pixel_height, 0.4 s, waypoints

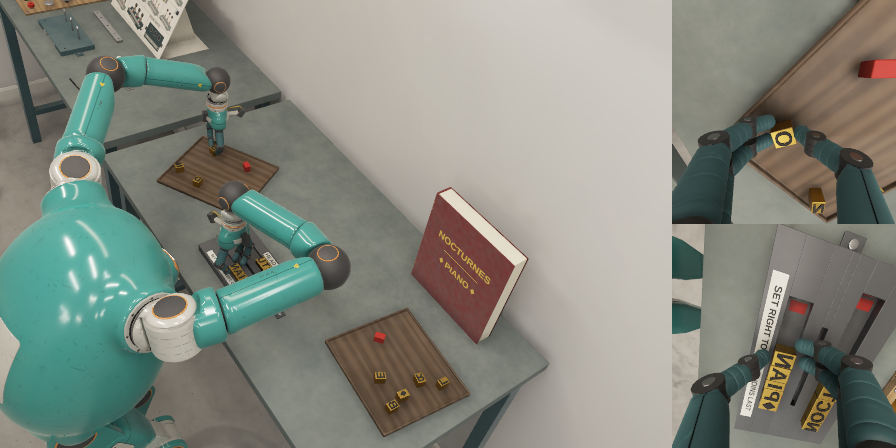R -98 1295 1100, 0 100 0, 58 0 81, 29, tips 0 -24 146, 12 20 146, -12 24 147. L -195 1305 1560, -1 100 0, 33 0 -94, 20, tips 0 19 145, 12 -18 146, -12 -19 146. Base. Camera 1336, 9 71 70, 99 -12 0

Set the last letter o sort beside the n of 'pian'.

R232261049500500500502t500499500i500502501m500499499 L216143043500500500481t500493497i500506499m500507498 B500500500
